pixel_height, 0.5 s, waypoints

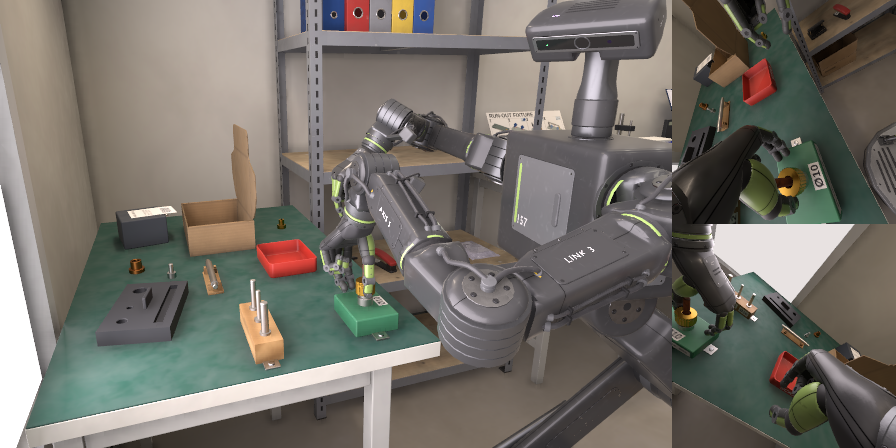R 34 278 999, 0 100 0, -94 0 -33, 16, tips 15 25 124, 15 68 125, 6 44 75, -10 40 67, -21 39 59. L 38 356 781, 12 97 -19, 55 -22 -80, 52, tips 8 -11 124, 24 -77 125, 6 -77 125, -10 -41 66, -22 -40 59. Base. Camera 417, 0 29 96, 100 0 0

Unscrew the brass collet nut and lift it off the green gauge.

R351210139500500500499t500500500i501500500m500500500r500500500l500500500 L359279062500510500494t510493500i500500500m500500500r500500500l500500500 B500500500
